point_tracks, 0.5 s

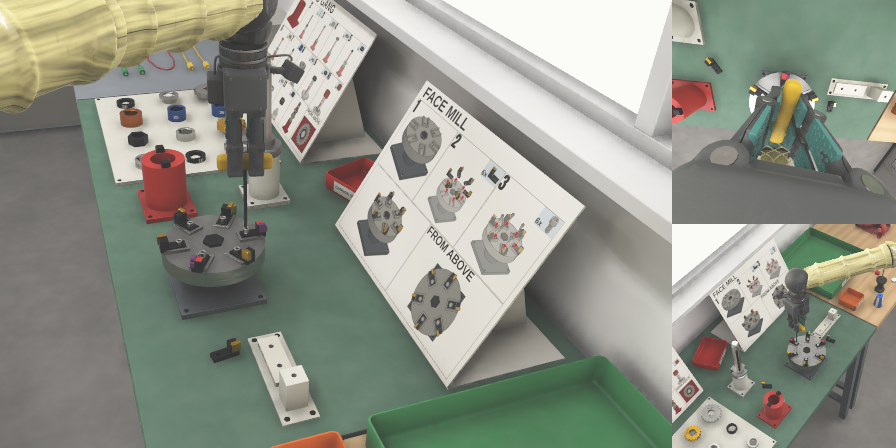R -131 -92 1028, -6 84 54, 18 54 -82, 17. Camera 700, 5 -84 -54
0: (242.9, 79.8, 0.963)
1: (243.1, 153.4, 1.043)
2: (245.0, 165.2, 1.012)

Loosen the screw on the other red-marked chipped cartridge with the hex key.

0: (242.3, 79.5, 0.962)
1: (249.7, 157.3, 1.032)
2: (237.7, 160.7, 1.021)
